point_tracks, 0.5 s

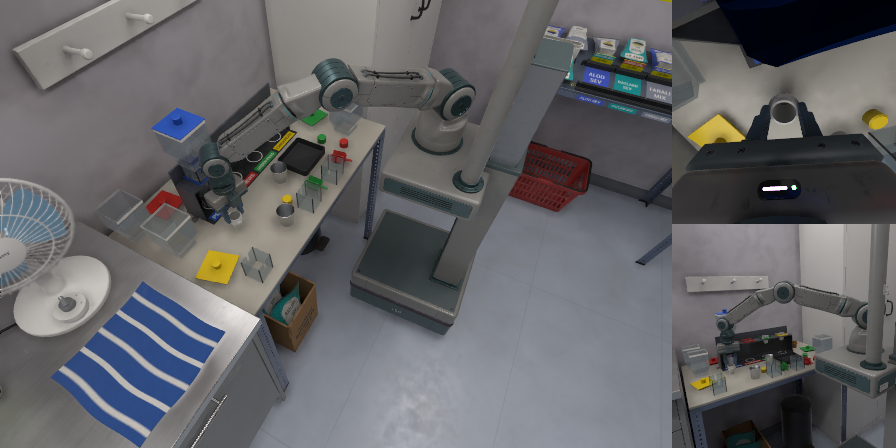R -308 -29 1126, 0 59 81, 65 -61 45, 39. Base. Camera 940, 0 -60 -80
0: (223.3, 186.6, 1.029)
1: (225.2, 219.2, 1.113)
2: (240.3, 207.5, 1.139)
base: (0.000, 0.000, 0.000)

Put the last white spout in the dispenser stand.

0: (232.3, 147.3, 1.009)
1: (234.2, 182.8, 1.094)
2: (248.1, 173.0, 1.117)
